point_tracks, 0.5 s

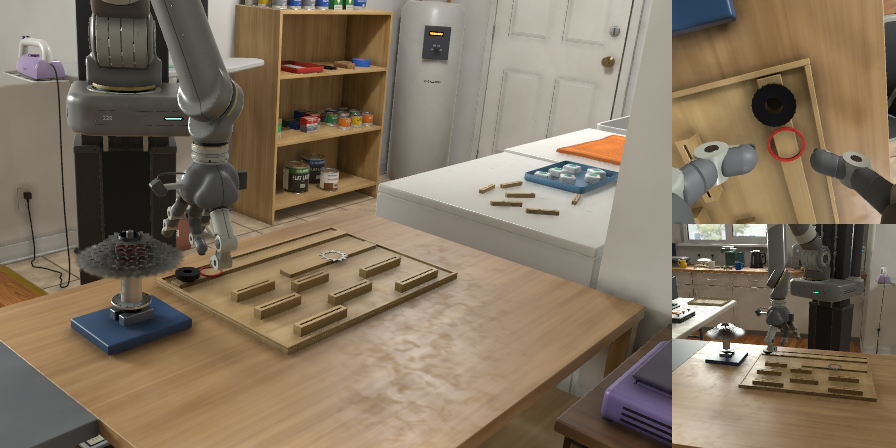R -219 59 1277, -7 94 33, -52 -31 80, 45, tips 0 -35 158, 30 125 157, 0 33 160, -30 125 157. Base. Camera 529, 7 -94 -32
0: (208.7, 190.8, 1.237)
1: (215.2, 264.2, 1.250)
2: (200.8, 250.9, 1.303)
3: (0.000, -0.035, 0.158)
4: (0.030, 0.125, 0.157)
5: (0.000, 0.033, 0.160)
6: (-0.030, 0.125, 0.157)
base: (0.000, 0.000, 0.000)

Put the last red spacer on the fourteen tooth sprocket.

0: (210.2, 204.0, 1.250)
1: (217.1, 276.5, 1.263)
2: (201.7, 262.9, 1.315)
4: (0.030, 0.124, 0.157)
5: (0.000, 0.033, 0.159)
6: (-0.030, 0.124, 0.158)
